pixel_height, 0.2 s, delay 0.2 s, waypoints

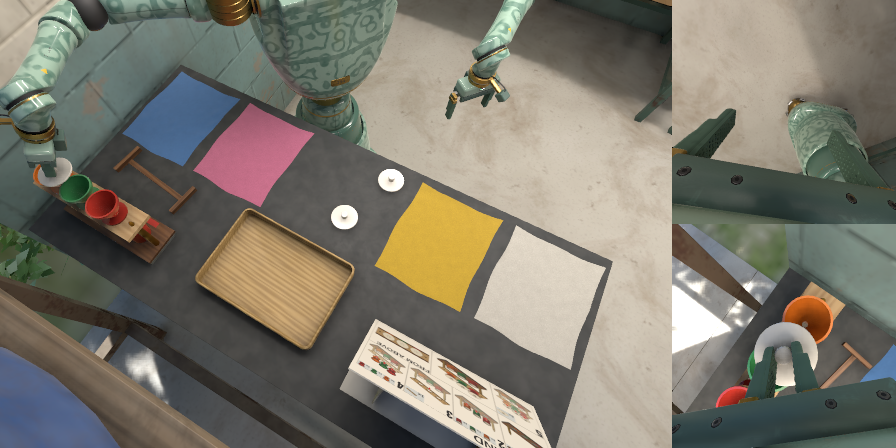R -678 760 469, -39 91 -14, -33 0 95, 19. L 372 949 775, 0 100 0, -93 0 -36, 110. Base. Camera 1035, -2 92 39, 100 2 0

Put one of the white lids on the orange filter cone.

R037162255499500500497 L466108085 B500500500
